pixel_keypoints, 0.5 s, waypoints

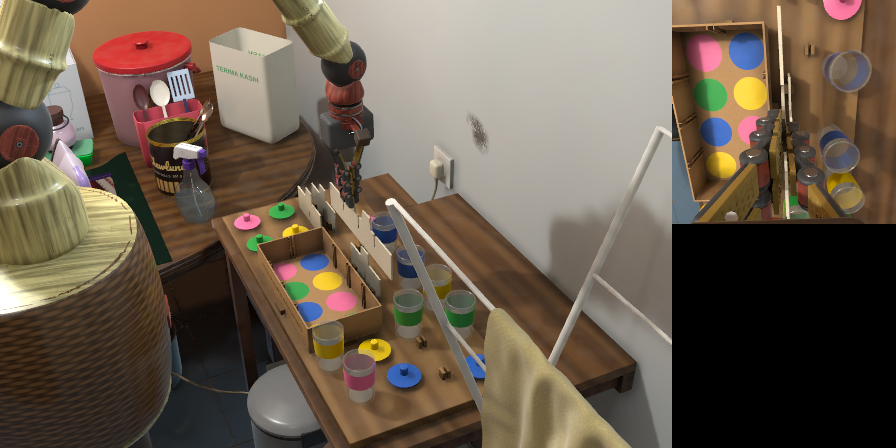R 29 -58 1640, 5 83 56, 92 -26 30, 2. Base. Camera 1085, -5 -83 -56

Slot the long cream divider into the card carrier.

R467415495467496496475493495 B500500500
